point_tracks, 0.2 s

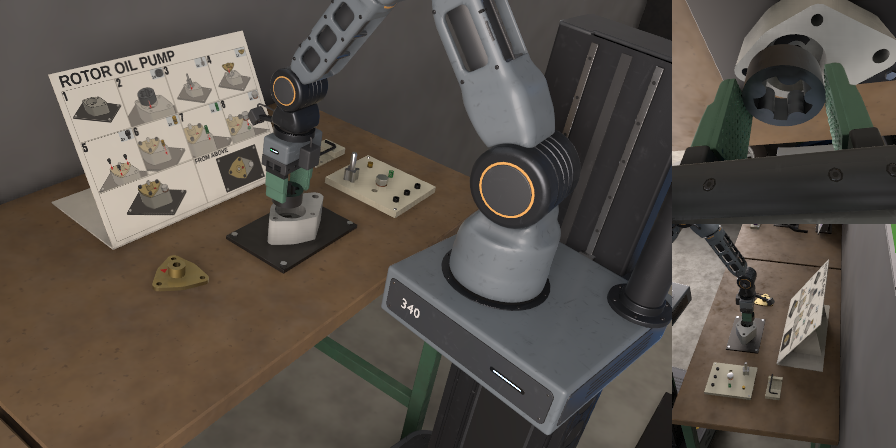R -84 -66 1234, -13 83 55, 59 -38 72, 54. Base. Camera 737, 11 -83 -55
0: (294.0, 123.4, 1.169)
1: (273.5, 192.8, 1.208)
2: (300.5, 178.2, 1.261)
base: (0.000, 0.000, 0.000)

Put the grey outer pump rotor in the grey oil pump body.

0: (297.2, 125.0, 1.178)
1: (278.6, 192.6, 1.222)
2: (302.5, 180.1, 1.267)
